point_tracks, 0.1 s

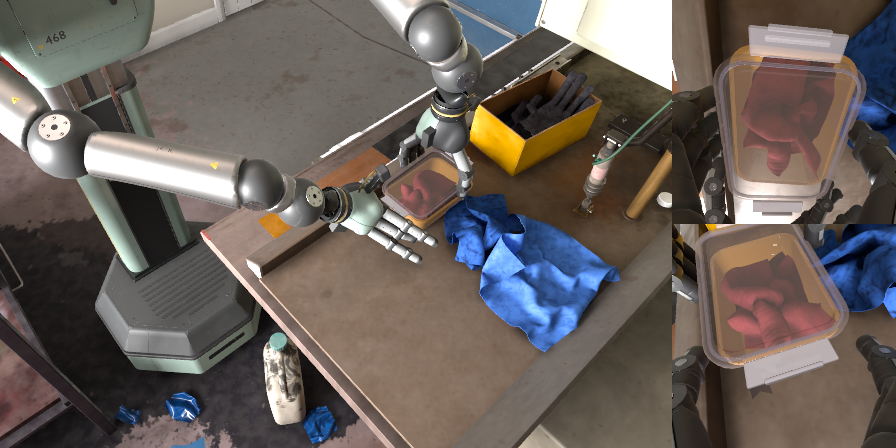R 115 -27 973, 73 3 68, 46 72 -52, 123, tips 0 -73 144, 23 103 129, 0 68 146, -23 101 130. L 188 -96 990, 1 62 78, 67 58 -46, 102, tips 0 63 145, 23 -56 146, 0 -57 146, -23 -57 147. Camera 789, 0 -62 -78
0: (351.2, 205.3, 0.891)
1: (378.2, 182.3, 1.010)
2: (418.3, 237.1, 0.935)
3: (0.000, -0.073, 0.144)
4: (0.023, 0.103, 0.129)
5: (0.000, 0.068, 0.146)
6: (-0.023, 0.101, 0.130)
10: (444.7, 122.8, 0.896)
11: (460.5, 189.8, 0.962)
12: (410.8, 155.2, 1.019)
13: (0.000, 0.063, 0.145)
14: (0.023, -0.056, 0.146)
15: (0.000, -0.057, 0.146)
16: (-0.023, -0.057, 0.147)

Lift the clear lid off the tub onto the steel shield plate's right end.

0: (339.0, 210.8, 0.877)
1: (368.1, 187.3, 0.995)
2: (407.2, 242.0, 0.923)
3: (0.000, -0.069, 0.145)
4: (0.023, 0.102, 0.130)
6: (-0.023, 0.103, 0.129)
10: (445.0, 121.6, 0.894)
11: (457.6, 186.7, 0.963)
12: (413.8, 156.1, 1.013)
13: (0.000, 0.033, 0.146)
14: (0.023, -0.041, 0.147)
15: (0.000, -0.040, 0.148)
16: (-0.023, -0.040, 0.147)
